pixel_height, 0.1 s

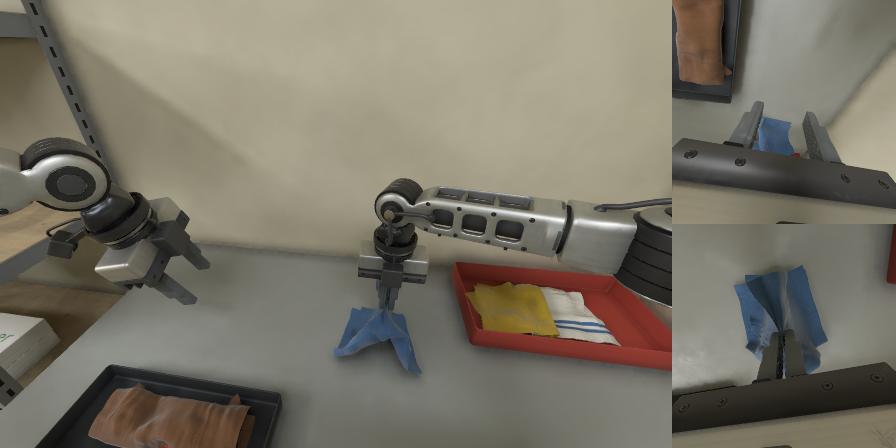R 95 406 382, 0 100 0, 99 0 -16, 5. L -217 301 327, 25 93 27, 4 -29 96, 50. Base. Head -6 32. Camera 513, 0 52 85, 100 0 0

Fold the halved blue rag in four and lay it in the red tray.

R387290131501500500499 B500500500
